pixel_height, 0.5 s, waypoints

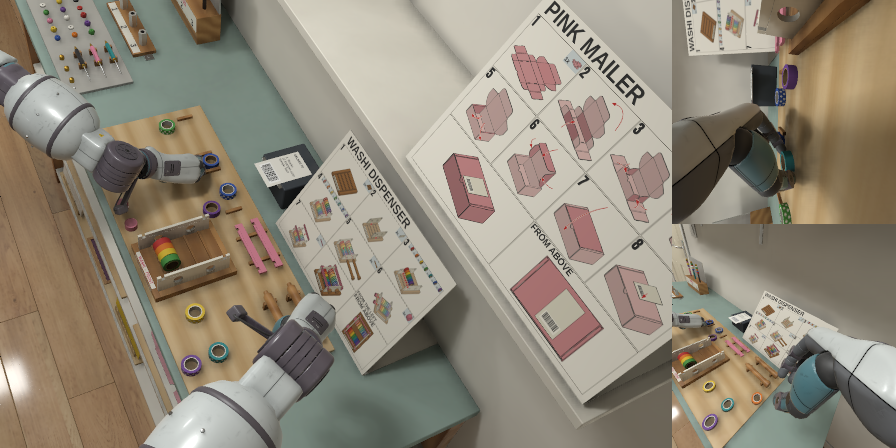R 87 1093 599, -24 95 20, 64 0 77, 26, tips 21 35 153, 30 81 155, 6 81 155. L -155 1358 1184, -3 64 77, -100 1 -5, 18, tips 21 -31 153, 23 -85 154, 9 -54 87. Base. Camera 1388, 12 79 61, 99 -16 0

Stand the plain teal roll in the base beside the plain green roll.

R285335295500500500501t500500500i500500500m500500500 L180165093480495498486t500491498i501509498m500500493 B500500500
